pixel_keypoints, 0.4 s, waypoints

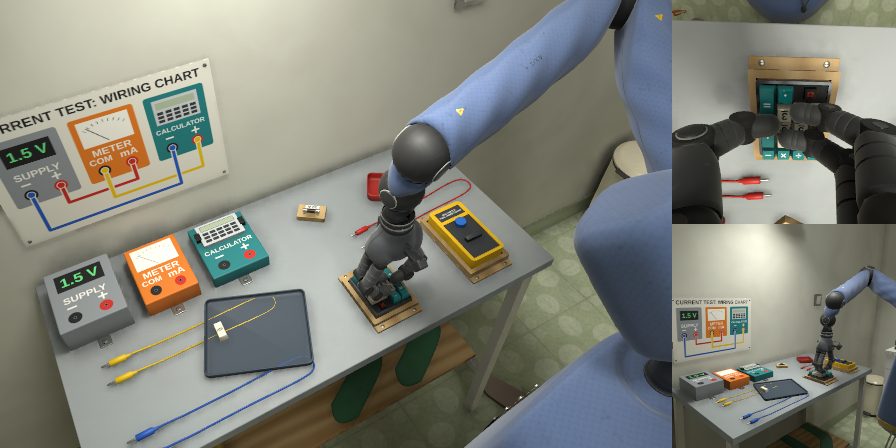R 103 119 1129, -2 68 74, -88 34 -33, 3, tips 0 -15 159, 15 15 160, -15 5 159. Camera 954, 1 -68 -74

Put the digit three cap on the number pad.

R556530500558583501544593498t500496500i500504500m500512500
